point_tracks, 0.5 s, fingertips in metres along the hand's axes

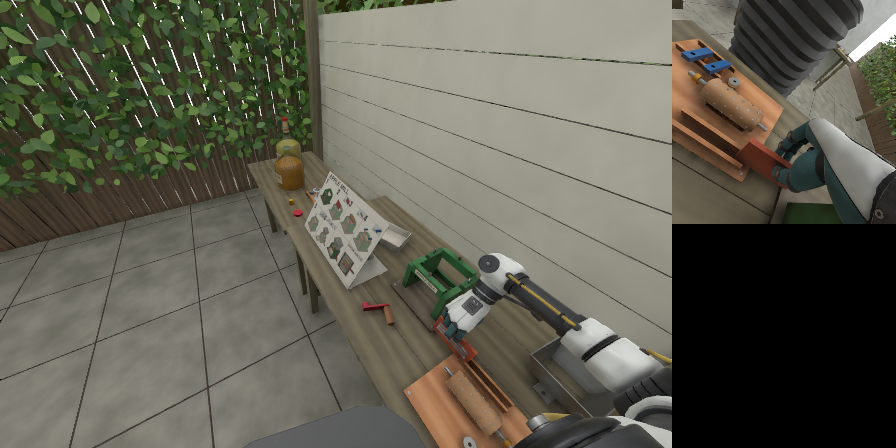R 347 315 653, 0 77 64, -86 33 -39, 10, tips 15 34 125, 24 59 126, 6 60 125, -10 40 66, -21 39 60. Base. Head -15 40. Camera 1511, 0 -76 -65
0: (472.5, 311.4, 0.576)
1: (459.7, 330.3, 0.659)
2: (452.8, 335.8, 0.647)
3 thumb: (0.015, 0.034, 0.125)
4 index: (0.024, 0.059, 0.126)
5 middle: (0.006, 0.060, 0.125)
6 ring: (-0.010, 0.040, 0.066)
7 little: (-0.021, 0.039, 0.060)
base: (0.000, 0.000, 0.000)
head: (-0.259, 0.691)

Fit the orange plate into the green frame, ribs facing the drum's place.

0: (472.5, 311.4, 0.576)
1: (458.5, 331.2, 0.657)
2: (454.0, 334.8, 0.649)
3 thumb: (0.016, 0.043, 0.123)
4 index: (0.023, 0.052, 0.125)
5 middle: (0.006, 0.054, 0.125)
6 ring: (-0.011, 0.040, 0.066)
